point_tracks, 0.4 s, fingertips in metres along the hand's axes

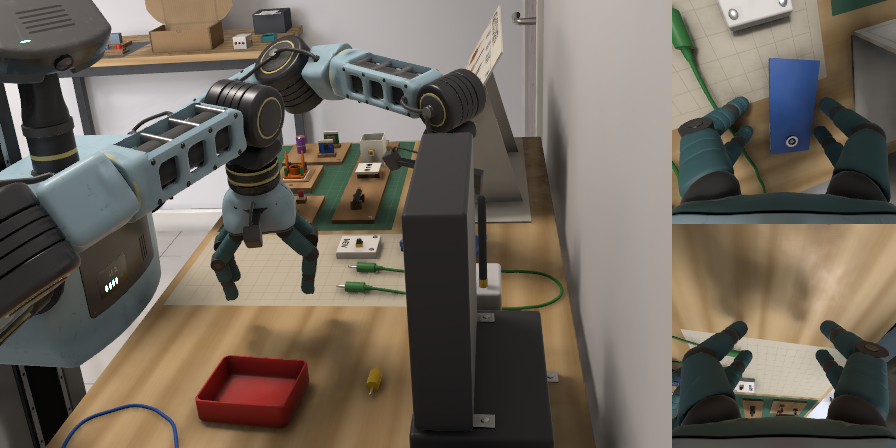R -81 65 1014, 8 84 54, -100 8 2, 75, tips 19 -46 131, 19 46 131, -19 46 131, -19 -46 131. L 153 18 1191, 3 79 61, 42 -56 71, 72, tips 19 44 131, 19 -44 131, -19 -45 131, -19 44 131. Base. Camera 517, -9 -92 -39
0: (255.6, 192.2, 0.949)
1: (307.8, 273.4, 1.013)
2: (230.1, 279.7, 1.015)
3 thumb: (0.019, -0.046, 0.131)
4 index: (0.019, 0.046, 0.131)
5 middle: (-0.019, 0.046, 0.131)
6 ring: (-0.019, -0.046, 0.131)
10: (446.2, 165.6, 1.118)
11: (452.5, 217.5, 1.224)
12: (431.1, 254.6, 1.158)
13 thumb: (0.019, 0.044, 0.131)
14 index: (0.019, -0.044, 0.131)
15 middle: (-0.019, -0.045, 0.131)
16 ring: (-0.019, 0.044, 0.131)
base: (0.000, 0.000, 0.000)

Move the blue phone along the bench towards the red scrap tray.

0: (255.7, 192.3, 0.949)
1: (308.0, 273.4, 1.013)
2: (230.0, 279.8, 1.015)
4 index: (0.019, 0.047, 0.131)
5 middle: (-0.019, 0.047, 0.131)
6 ring: (-0.019, -0.047, 0.131)
10: (445.6, 159.2, 1.117)
11: (452.2, 212.9, 1.222)
12: (430.8, 248.8, 1.156)
16 ring: (-0.019, 0.045, 0.131)
